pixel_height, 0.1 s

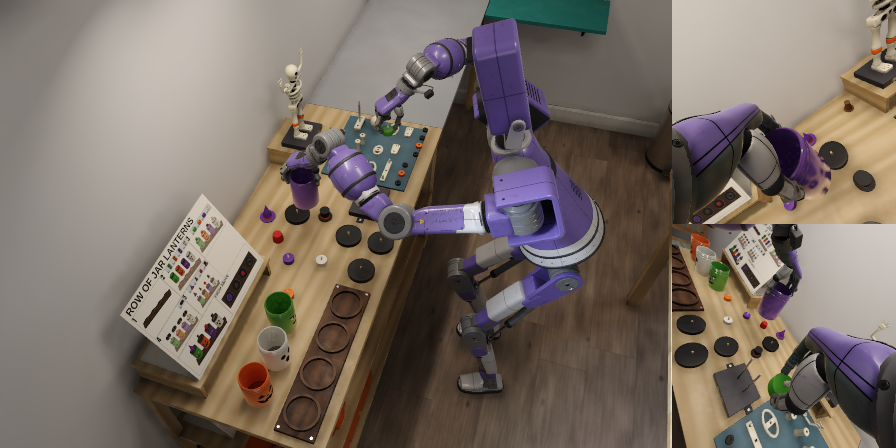R 97 1248 1426, 0 100 0, -97 0 -26, 18, tips 15 24 124, 15 69 125, 6 45 63, -10 43 56. L -170 1284 1253, 0 100 0, 92 0 -40, 74, tips 15 -4 125, 21 -93 126, 5 -93 125, -12 -89 122. Base. Camera 1552, -4 77 64, 100 6 0

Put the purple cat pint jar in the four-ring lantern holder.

R387128304500500500485t501513497i502487497m500500501r500500500 L303177269500500500486t501468497i499519500m501513499r500501500 B508536484
